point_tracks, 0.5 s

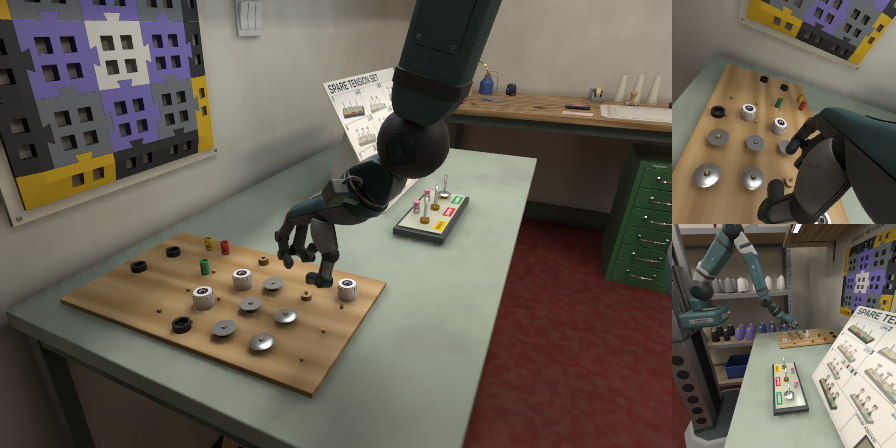R -49 72 572, -23 94 23, -63 -33 71, 23, tips 17 21 106, 17 74 108, 7 44 74. Base. Camera 375, 0 -91 -42
0: (318.2, 190.3, 0.544)
1: (307.3, 283.9, 0.556)
2: (289.1, 270.5, 0.587)
3: (0.017, 0.021, 0.106)
4: (0.017, 0.074, 0.108)
5: (0.007, 0.044, 0.074)
base: (0.000, 0.000, 0.000)

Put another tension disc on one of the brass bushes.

0: (308.1, 217.6, 0.543)
1: (298.2, 311.1, 0.555)
2: (279.4, 296.6, 0.584)
3: (0.016, 0.021, 0.107)
base: (0.000, 0.000, -0.001)
